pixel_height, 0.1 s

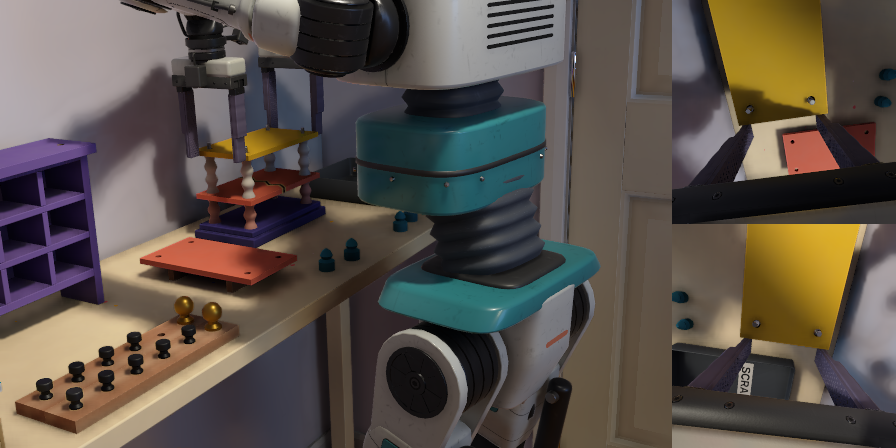R -95 338 1774, 0 100 -1, -86 0 52, 94. L -225 338 1559, 1 100 1, 86 0 -52, 94. Base. Camera 510, -1 29 96, 100 4 0

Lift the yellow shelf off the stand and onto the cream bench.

R292126172499500500500 L216151172501500500500 B500500500
